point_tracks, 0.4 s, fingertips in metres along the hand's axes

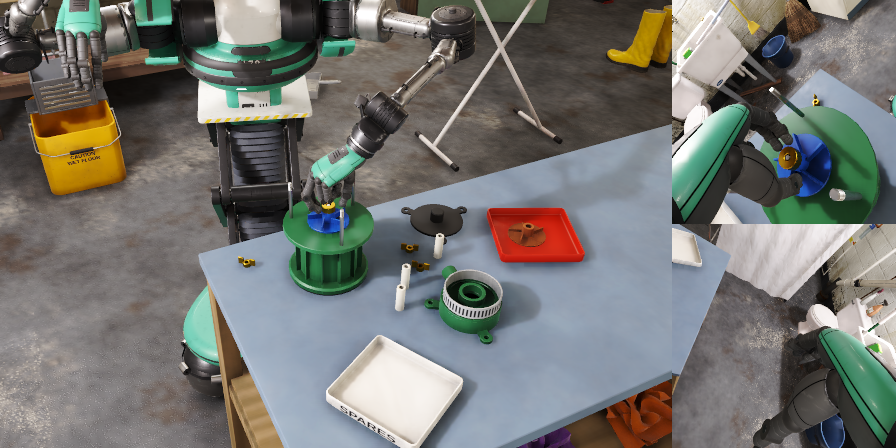R -440 -288 1250, -1 79 61, 14 60 -79, 96, tips 15 -12 123, 21 106 124, 4 106 125, -13 107 122, -28 104 102. L -12 -42 1338, 1 79 61, 97 -15 18, 36, tips 15 -22 124, 24 -72 125, 6 -73 125, -10 -41 61, -22 -39 55. Base. Camera 1782, 1 -79 -61
0: (84.6, 4.0, 1.177)
1: (102.6, 55.3, 1.296)
2: (93.8, 81.8, 1.204)
3 thumb: (0.015, -0.012, 0.123)
4 index: (0.021, 0.106, 0.124)
5 middle: (0.004, 0.106, 0.125)
6 ring: (-0.013, 0.107, 0.122)
7 little: (-0.028, 0.104, 0.102)
10: (328.4, 150.3, 1.265)
11: (342.7, 199.9, 1.344)
12: (315.5, 204.0, 1.333)
13 thumb: (0.015, -0.022, 0.124)
14 index: (0.024, -0.072, 0.125)
15 middle: (0.006, -0.073, 0.125)
16 ring: (-0.010, -0.041, 0.061)
17 little: (-0.022, -0.039, 0.055)
base: (0.000, 0.000, 0.000)

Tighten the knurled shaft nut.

0: (84.5, 4.0, 1.177)
1: (102.5, 55.4, 1.295)
2: (93.6, 81.8, 1.204)
10: (328.1, 149.6, 1.267)
11: (338.7, 196.3, 1.354)
12: (317.7, 206.6, 1.326)
13 thumb: (0.015, -0.021, 0.124)
14 index: (0.024, -0.072, 0.126)
15 middle: (0.006, -0.072, 0.125)
16 ring: (-0.010, -0.041, 0.065)
17 little: (-0.021, -0.039, 0.058)
